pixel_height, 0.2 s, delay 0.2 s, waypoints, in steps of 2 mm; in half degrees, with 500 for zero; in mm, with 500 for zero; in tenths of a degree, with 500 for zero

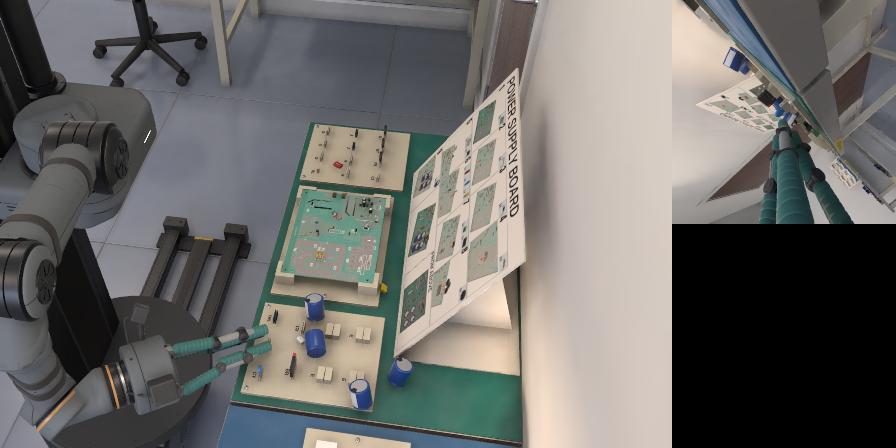R -115 929 631, 89 10 44, -9 99 -5, 16. Base. Camera 1775, 0 73 68, 100 0 0

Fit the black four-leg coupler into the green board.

R259341417503500496500 B500500500
